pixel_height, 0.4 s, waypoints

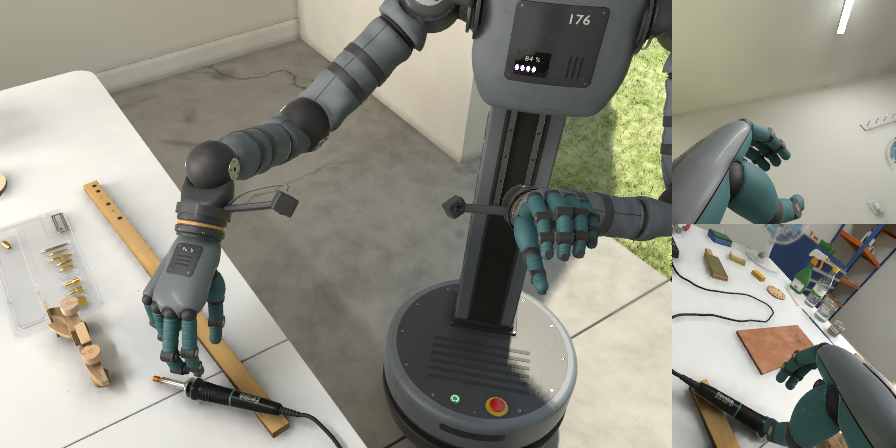R -162 670 519, 4 98 -20, -34 -18 -92, 43, tips 15 18 124, 24 76 125, 6 75 125, -10 40 66, -21 39 60. L 232 545 536, -8 9 -99, 1 100 9, 43, tips 15 -18 124, 21 -75 125, 4 -76 125, -12 -77 122, -27 -79 109. Camera 771, 0 67 74, 100 0 0

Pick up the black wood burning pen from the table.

R206374051500500500488t500511499i500495500m500494499r500500498l500500498 L545266226500500500499t500500500i500500500m500500500r500500500l500501500
